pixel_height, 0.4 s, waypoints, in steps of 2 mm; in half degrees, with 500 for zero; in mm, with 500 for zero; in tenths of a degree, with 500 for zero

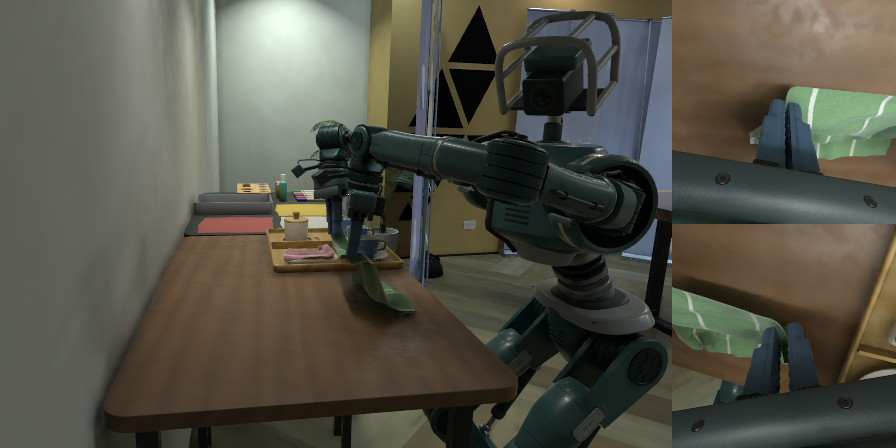R 3 257 1150, 5 97 -25, -51 24 83, 9. L 37 256 962, -13 99 0, -1 0 100, 2. Base. Camera 1185, 0 21 98, 100 -2 0

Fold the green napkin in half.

R317245445499499500496 L331269446500500500498 B500500500
